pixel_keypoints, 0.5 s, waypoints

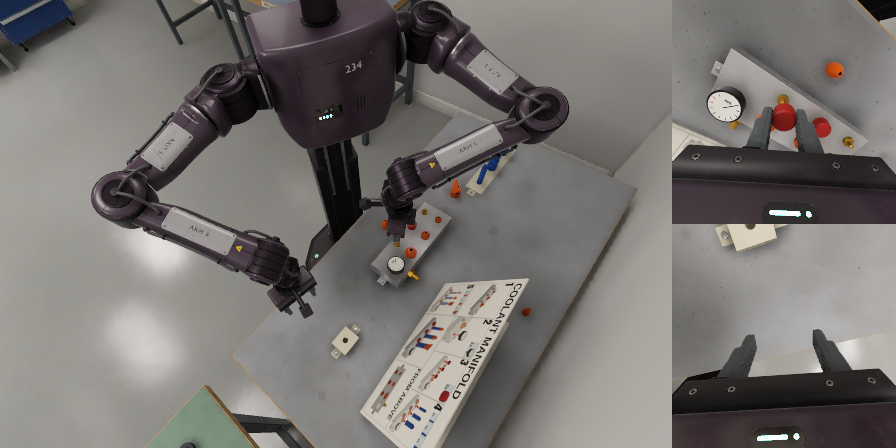R -95 206 918, 12 51 85, -78 58 -24, 68. L 176 26 991, 12 51 85, 21 -85 48, 27. Base. Camera 1848, -12 -51 -85

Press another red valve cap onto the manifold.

R453589500477598500451629500 L561489531561513525560528531 B500500500
